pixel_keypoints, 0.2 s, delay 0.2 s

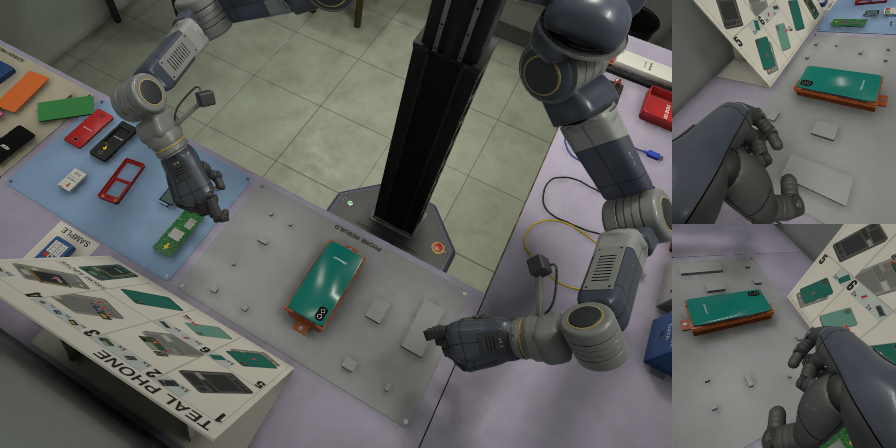R -213 -43 885, 35 36 86, 25 85 -46, 29, tips 16 17 107, 16 77 107, 7 44 74, -10 40 66, -21 39 59. L 195 175 787, -15 10 98, 97 -20 17, 17, tips 17 -24 106, 17 -69 108, 6 -43 74, -10 -41 66, -21 -39 59. Base. Camera 880, 5 -48 -87

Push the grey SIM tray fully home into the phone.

done
